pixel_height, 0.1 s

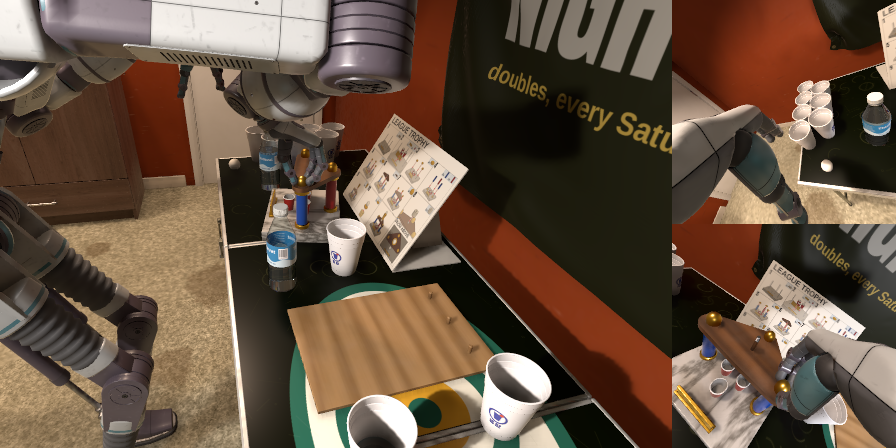R -68 447 961, 2 100 1, 95 -2 30, 15, tips 19 41 152, 34 76 154, 8 76 154. L -417 340 1365, 1 100 2, -69 3 -72, 119, tips 21 14 152, 30 -130 154, 6 -130 154. Base. Camera 624, 2 52 86, 100 -5 0

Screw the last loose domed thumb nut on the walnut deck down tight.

R300176178500502500485t506527490i497488496m500487494 L201088284 B500500500
